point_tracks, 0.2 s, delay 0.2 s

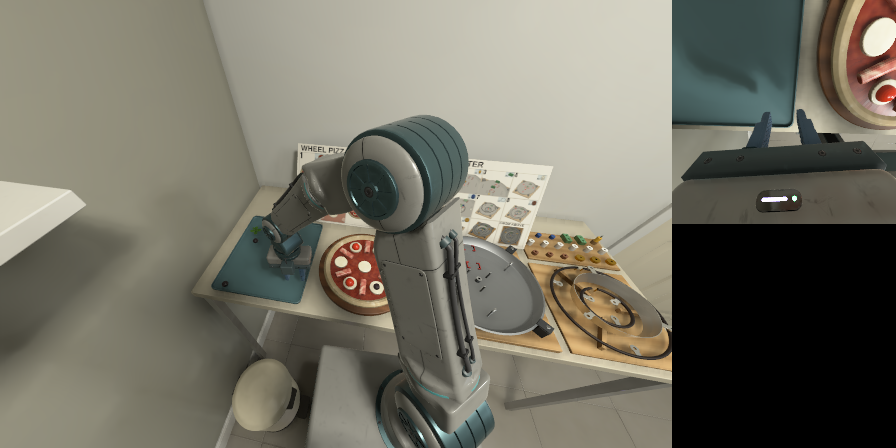R -123 157 676, 1 70 72, 100 3 -4, 36. Base. Head 8 46. Camera 673, 0 -69 -72
0: (287.9, 250.6, 0.590)
1: (285.1, 274.5, 0.677)
2: (303.3, 275.2, 0.675)
base: (0.000, 0.000, 0.000)
head: (0.133, 0.810)

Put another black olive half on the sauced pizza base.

0: (250.3, 250.1, 0.596)
1: (252.3, 273.5, 0.684)
2: (270.2, 274.6, 0.681)
